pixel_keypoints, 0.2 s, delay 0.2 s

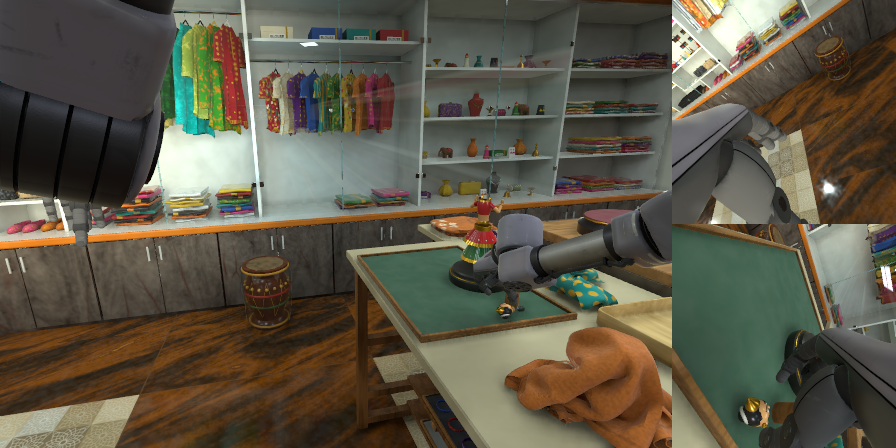R 377 160 796, 49 78 40, -36 -23 90, 32, tips 15 14 124, 23 78 125, 5 43 74, -11 40 66, -27 38 60. L -416 10 582, 3 97 26, 45 22 -87, 96, tips 15 12 123, 26 -105 124, 5 -106 125, -16 -106 122, -40 -102 103. Base. Camera 440, -3 -97 -26

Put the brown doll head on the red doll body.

R646551504670614510654602501t500501500i500500500m500500500r500501500l500500500 L237399500 B500500500
